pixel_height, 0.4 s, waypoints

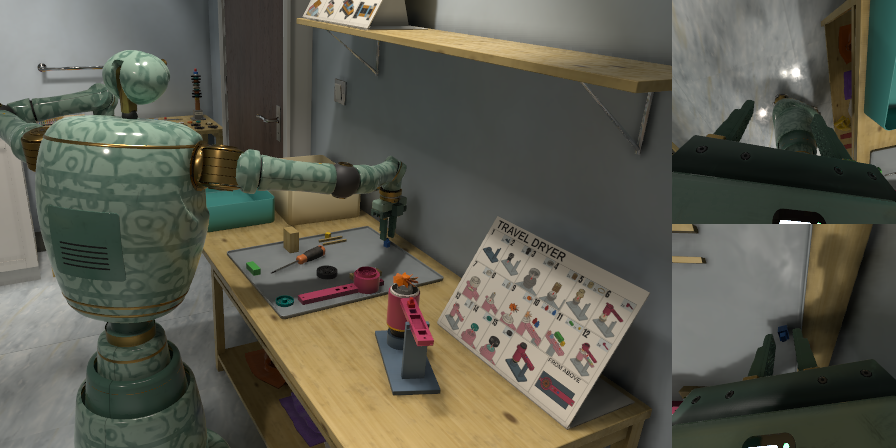R 184 748 1760, 0 100 0, 73 0 68, 26. L -706 582 1885, 0 100 0, 100 0 -4, 80. Base. Camera 792, 1 38 93, 100 -3 0

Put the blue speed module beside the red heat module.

R386239027500501499500 L109163210500500500500 B500500500
